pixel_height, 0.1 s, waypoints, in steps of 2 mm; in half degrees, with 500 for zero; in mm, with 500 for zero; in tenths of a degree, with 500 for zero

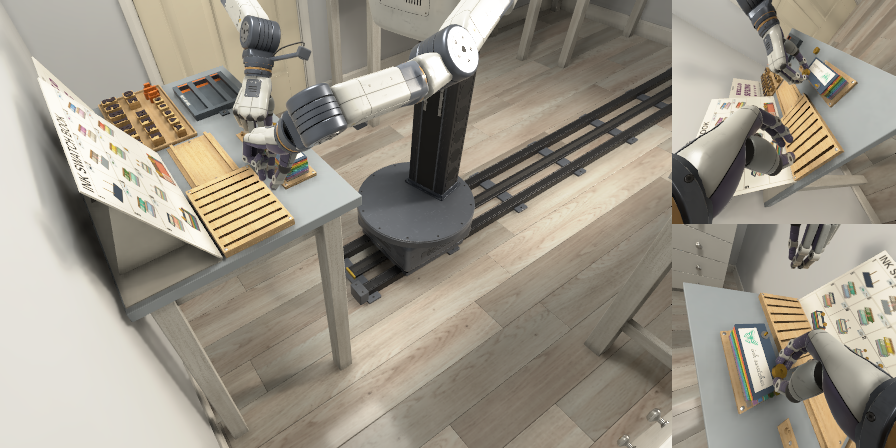R -199 599 853, 0 100 0, -23 0 -97, 18, tips 14 31 124, 23 64 125, 6 63 125, -10 42 58, -21 41 53. L -155 529 629, -31 95 -8, 53 11 -84, 13, tips 15 -33 125, 24 -60 125, 7 -61 126, -10 -40 66, -21 -39 60. Base. Camera 1467, -5 72 69, 100 6 0

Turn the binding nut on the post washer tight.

R266138434500595500485t503508498i499496499m500497499r499501499l500501498 L270177469500500500501t500500500r500500500l500500500 B500500500
